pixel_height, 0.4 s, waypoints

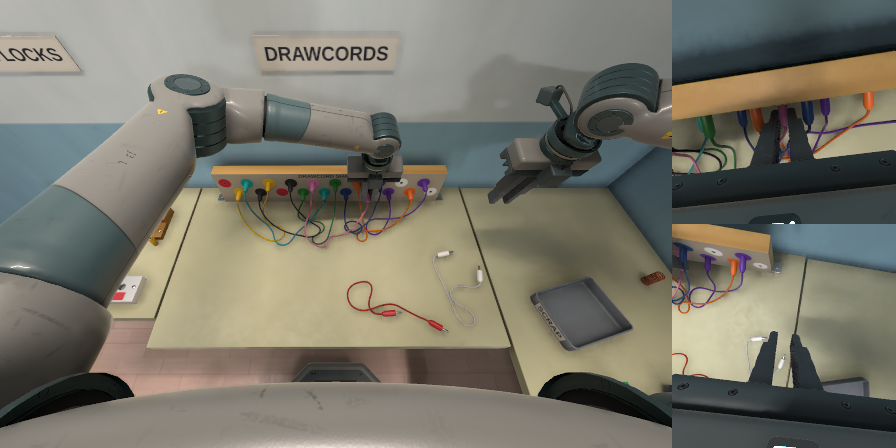R 356 457 377, 0 98 21, 100 0 0, 20. L 91 609 502, 0 98 20, 100 0 0, 12. Base. Head 0 56. Camera 664, 0 83 56, 100 0 0

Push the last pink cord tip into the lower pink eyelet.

R499196206500500500500 L366190055501500501488 B500500500
